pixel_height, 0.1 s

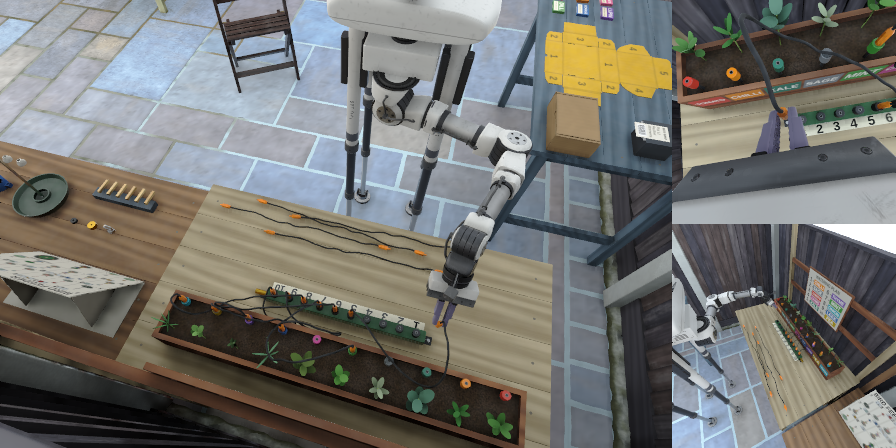R 238 955 279, -19 82 -54, -97 -5 26, 12. Base. Camera 1151, -2 86 51, 100 2 0

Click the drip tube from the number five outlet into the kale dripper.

R436336190496502499488 B500500500
